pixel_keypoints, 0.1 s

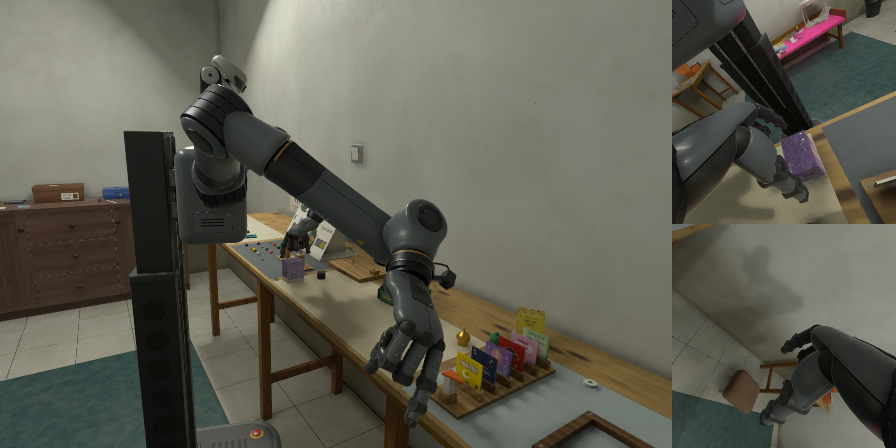R 64 198 488, -49 87 -1, 27 14 -95, 60, tips 17 -6 124, 28 98 125, 6 44 75, -13 40 67. L -144 104 1428, -9 94 33, 78 -14 61, 60, tips 17 6 124, 28 -98 125, 6 -44 75, -13 -40 66. Base. Camera 518, 2 -98 -21

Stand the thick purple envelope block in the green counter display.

R598611500539712504565767496t500500500m500500500r500500500 L460496501466540498450545503t500500500i500501500m500500500r500500500 B500500500
